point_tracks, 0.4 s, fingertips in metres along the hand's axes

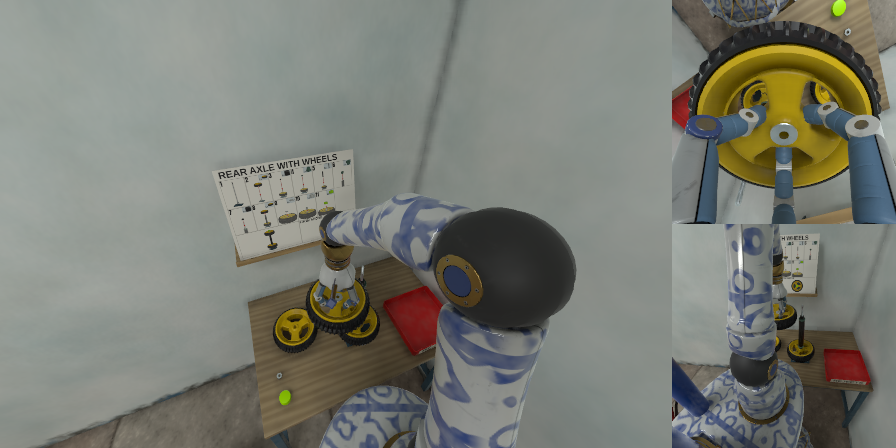R 5 205 654, 1 78 62, -78 -38 49, 38, tips 0 -26 146, 24 14 146, -24 14 146. Base. Camera 1572, 0 -78 -63
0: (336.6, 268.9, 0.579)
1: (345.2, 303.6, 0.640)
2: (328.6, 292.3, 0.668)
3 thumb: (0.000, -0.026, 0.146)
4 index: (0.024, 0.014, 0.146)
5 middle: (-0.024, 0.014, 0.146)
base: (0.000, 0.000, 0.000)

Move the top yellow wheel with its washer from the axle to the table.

0: (333.2, 286.7, 0.601)
1: (339.6, 317.0, 0.666)
2: (327.8, 308.4, 0.687)
3 thumb: (0.000, -0.010, 0.140)
4 index: (0.005, 0.002, 0.137)
5 middle: (-0.003, 0.001, 0.136)
